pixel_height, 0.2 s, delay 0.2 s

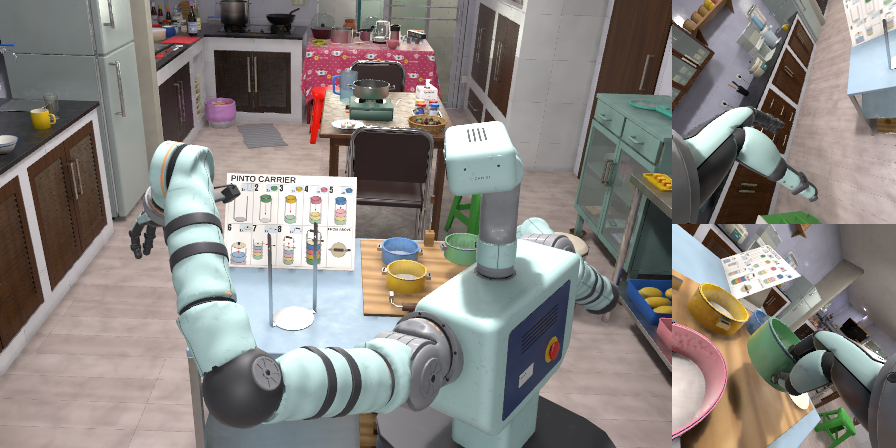R 457 869 1618, -24 94 25, -64 -35 69, 0, tips 13 34 103, 18 45 105, 6 45 105. L -255 468 828, 0 100 0, 74 0 -67, 81, tips 13 10 103, 18 -89 104, 3 -90 105. Base. Camera 988, 1 43 90, 100 -3 0

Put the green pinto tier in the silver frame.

R463246162501494501500t505531482i497483491m498482488 L160261520500500500500 B500500500
